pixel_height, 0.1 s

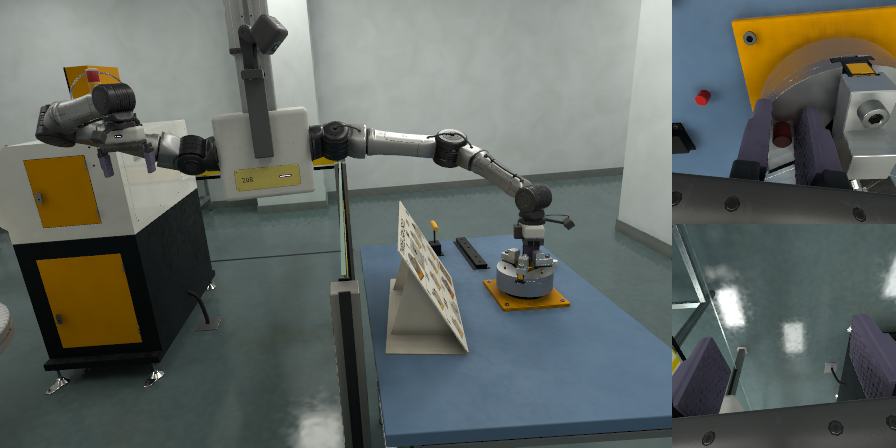R -538 165 1126, 0 100 0, -99 0 -11, 94. L 523 529 1220, 0 100 0, -26 0 -97, 21. Base. Camera 628, -3 30 95, 100 9 0

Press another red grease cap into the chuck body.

L530246125500501500509 B500500500
